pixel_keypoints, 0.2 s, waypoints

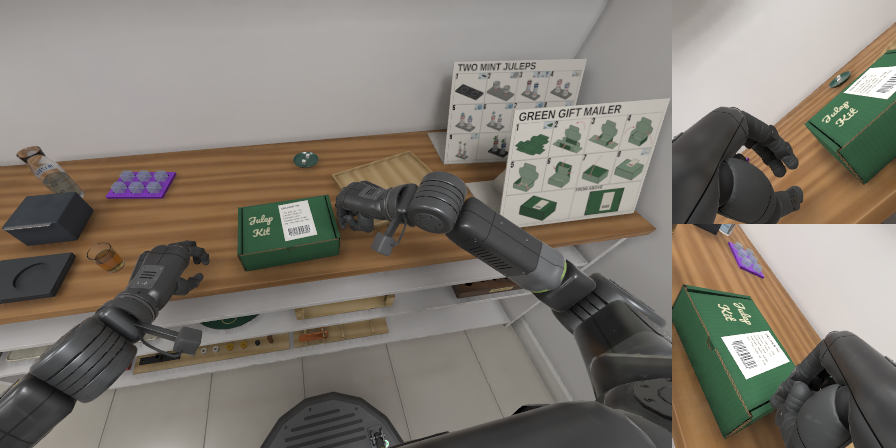R 19 0 585, -22 47 86, -74 -65 16, 0, tips 21 44 80, 17 48 125, 6 43 74, -10 40 66, -22 39 60. L -262 86 528, 2 17 99, -5 98 -17, 15, tips 15 -32 124, 23 -62 125, 6 -62 125, -10 -40 66, -21 -39 59. Base. Head -12 48. Camera 1385, 1 -64 -77

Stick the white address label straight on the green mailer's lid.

R546455472529506481523495483t500500501i500500500m500500501r500500500 L322565500362581499364550501t500500500r500499500l500500500 B500500500
